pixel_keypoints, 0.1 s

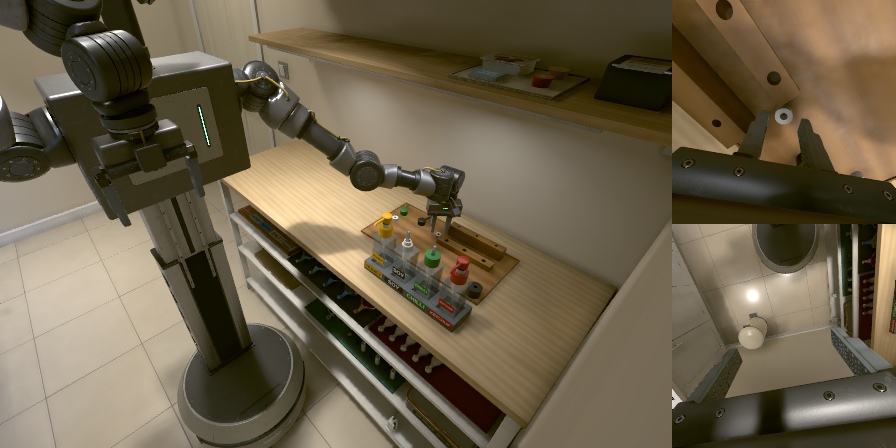R -281 -35 562, 2 79 61, 75 -42 51, 110. L 372 18 1238, 2 79 61, -99 -5 9, 36. Base. Camera 819, -2 -79 -61

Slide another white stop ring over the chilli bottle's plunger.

R300361501 L606471508593510508608511508 B500500500
